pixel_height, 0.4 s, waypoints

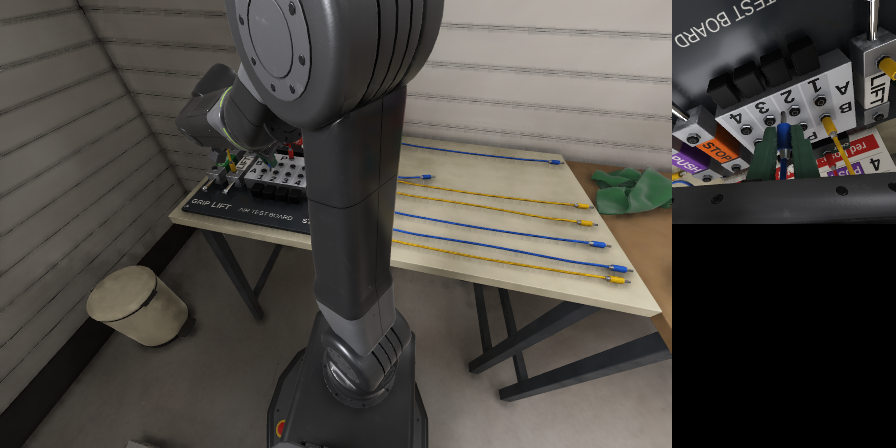R -174 378 563, 11 90 43, -86 -13 49, 13. Base. Head 13 48. Camera 506, 0 74 67, 100 0 0

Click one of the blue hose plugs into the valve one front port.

R254155126516478481487 B500500500
